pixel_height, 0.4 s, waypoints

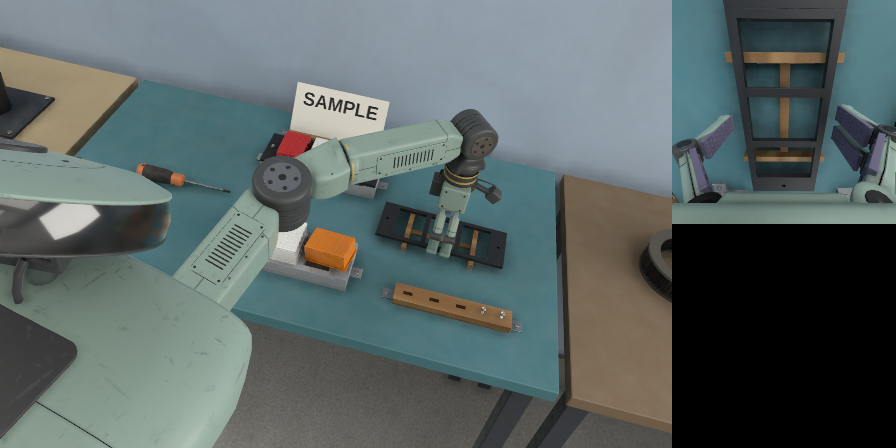R 302 869 880, 0 100 0, -27 0 -96, 116. Base. Camera 894, 7 70 71, 100 -10 0

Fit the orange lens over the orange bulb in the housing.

R441232021500500500500 B500500500
